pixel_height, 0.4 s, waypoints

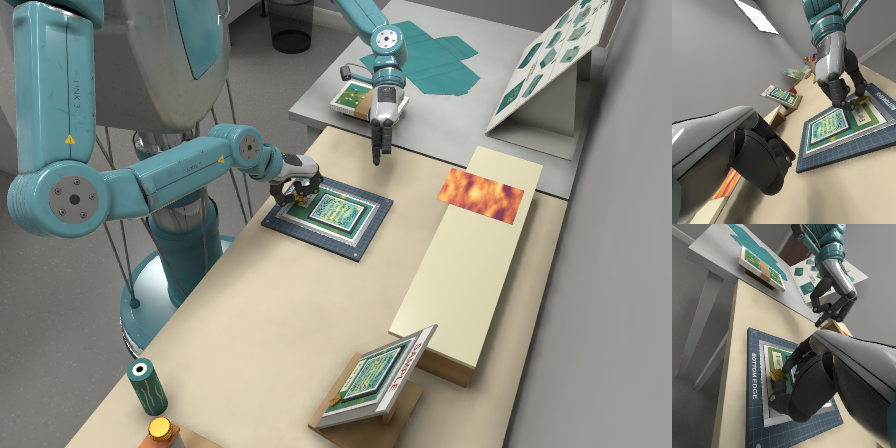R -47 743 757, 6 100 4, 87 -7 49, 5, tips 18 32 106, 18 61 108, 7 44 67. L 102 691 821, -1 91 -41, 2 41 91, 0, tips 21 -44 80, 18 -46 124, 6 -44 75. Base. Camera 764, 2 73 68, 100 -3 0

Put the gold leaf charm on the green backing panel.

R298207018501468501498t500501499i500498498m500500500 L377158073t500500500i500498501m500500500 B500500500
